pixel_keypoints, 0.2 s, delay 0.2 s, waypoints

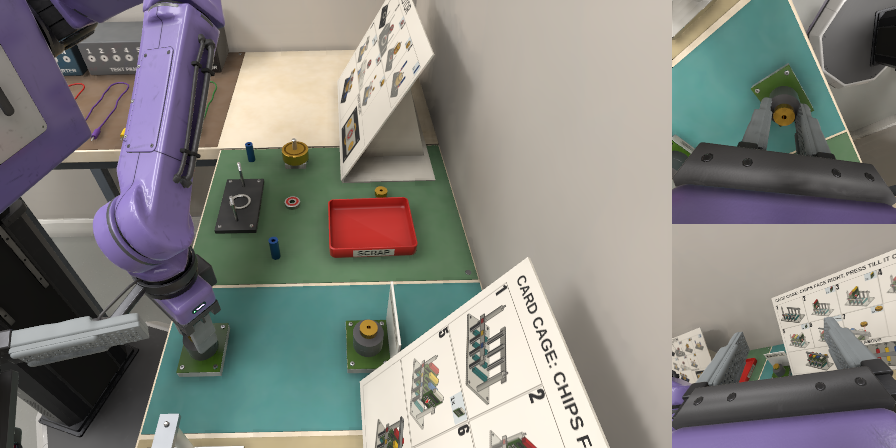R -128 116 268, 95 -17 25, 27 84 -46, 94. L -190 147 590, 1 69 72, -76 -47 46, 32. Base. Camera 1380, -2 -69 -72

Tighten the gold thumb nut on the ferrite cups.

R102860500 L334580498340667470379651529 B500500500
